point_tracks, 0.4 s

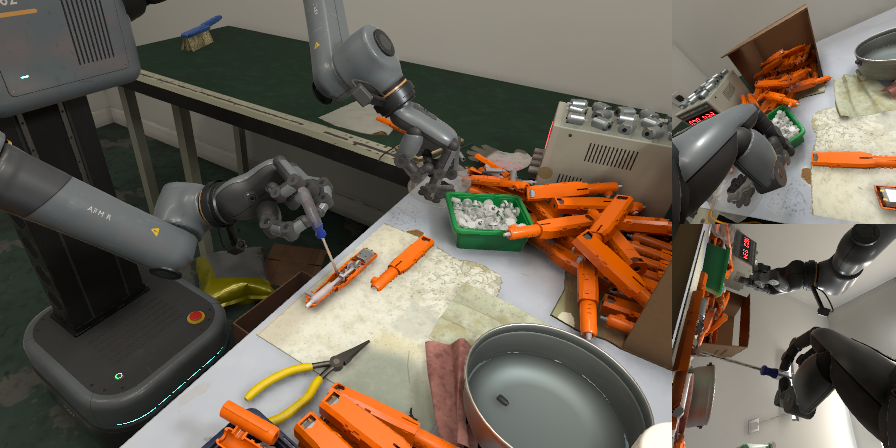R -25 -9 563, 65 43 -62, 61 -78 10, 1, tips 17 33 107, 25 56 108, 6 45 63, -14 43 57. L 145 -53 710, 0 91 40, -98 -7 16, 0, tips 24 -44 81, 24 -48 124, 6 -44 75, -13 -40 67. Camera 1192, 2 -82 -57
0: (261.6, 179.5, 0.638)
1: (309.8, 222.1, 0.562)
2: (320.4, 208.8, 0.564)
3: (0.017, 0.033, 0.107)
4: (0.025, 0.056, 0.108)
5: (0.006, 0.045, 0.063)
6: (-0.014, 0.043, 0.057)
10: (434.4, 111.2, 0.662)
11: (421.3, 188.8, 0.712)
12: (434.4, 189.5, 0.709)
13: (0.024, -0.044, 0.081)
14: (0.024, -0.048, 0.124)
15: (0.006, -0.044, 0.075)
16: (-0.013, -0.040, 0.067)

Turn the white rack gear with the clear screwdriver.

0: (262.8, 179.1, 0.639)
1: (311.4, 221.2, 0.563)
2: (321.4, 208.6, 0.565)
3: (0.018, 0.039, 0.105)
4: (0.024, 0.050, 0.105)
6: (-0.013, 0.043, 0.056)
10: (434.5, 111.2, 0.661)
11: (421.3, 188.7, 0.712)
12: (434.4, 189.5, 0.709)
13: (0.024, -0.044, 0.080)
14: (0.023, -0.047, 0.124)
16: (-0.013, -0.041, 0.066)
